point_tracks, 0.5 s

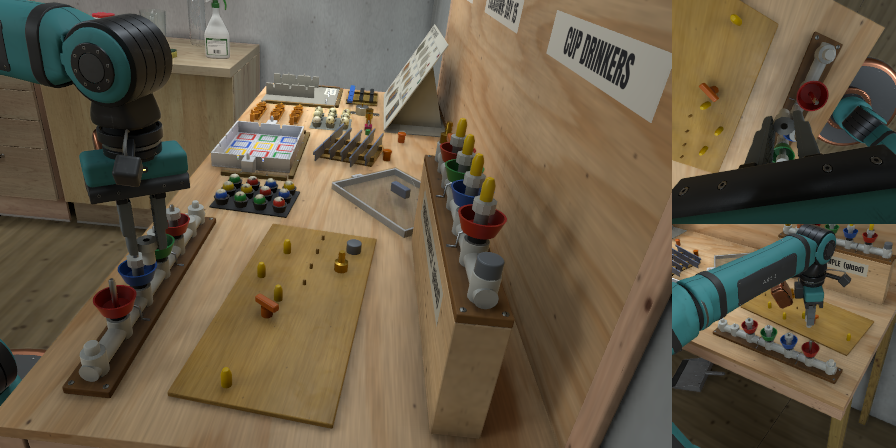R -240 21 647, -6 87 49, -87 20 -45, 24. Camera 496, 6 -87 -48
0: (132.5, 150.8, 0.589)
1: (163.2, 236.3, 0.657)
2: (127.3, 243.6, 0.638)

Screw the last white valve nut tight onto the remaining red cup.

0: (88.6, 155.0, 0.567)
1: (118.4, 240.5, 0.640)
2: (90.8, 253.9, 0.610)
